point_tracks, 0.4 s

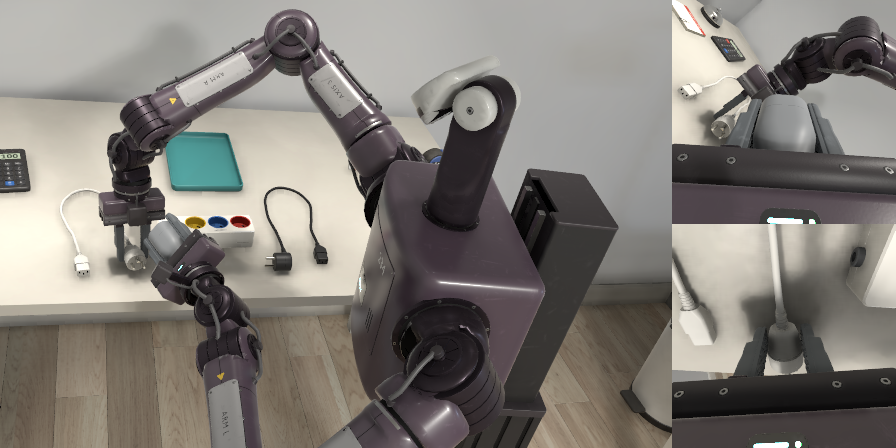R -384 54 1433, -11 89 43, 88 -11 45, 33. L -288 15 1258, -57 -56 60, 66 -75 -7, 45. Camera 957, 19 -80 -57
0: (131.0, 193.5, 1.381)
1: (117.3, 253.3, 1.421)
2: (145.6, 249.6, 1.445)
10: (194.4, 275.8, 1.186)
11: (174.1, 217.4, 1.256)
12: (148.8, 246.6, 1.261)

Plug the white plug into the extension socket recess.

0: (142.2, 162.6, 1.359)
1: (127.4, 223.3, 1.396)
2: (138.5, 223.2, 1.408)
10: (189.0, 264.3, 1.214)
11: (167.5, 210.5, 1.285)
12: (146.7, 234.8, 1.289)
